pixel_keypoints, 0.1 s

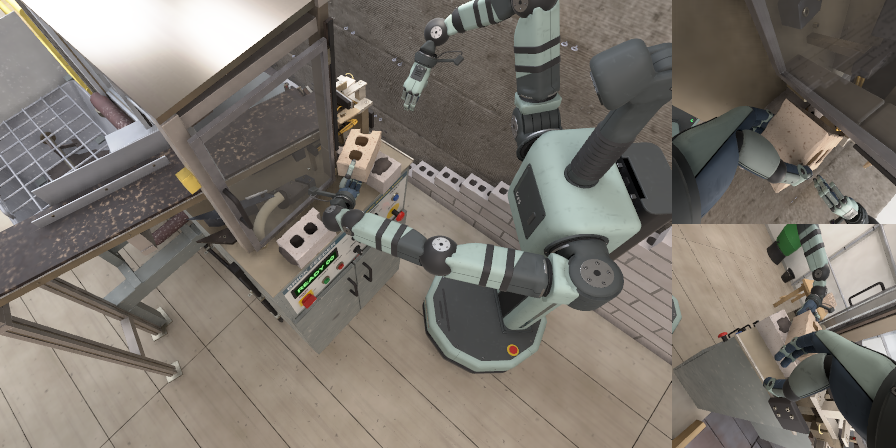R 234 -367 1191, -2 42 91, -51 78 -37, 26, tips 13 20 104, 20 59 105, 5 59 105, -8 34 55. L 53 -167 1157, 32 -94 12, -11 -17 -98, 61, tips 13 -4 104, 18 -82 105, 3 -73 105, -11 -85 102. Camera 2043, -9 -46 -88

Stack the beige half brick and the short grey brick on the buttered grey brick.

R584273500t500500500i500501500m500500500r500500500 L504471500516407496518421504t499507500i500496500m500492500r500496500
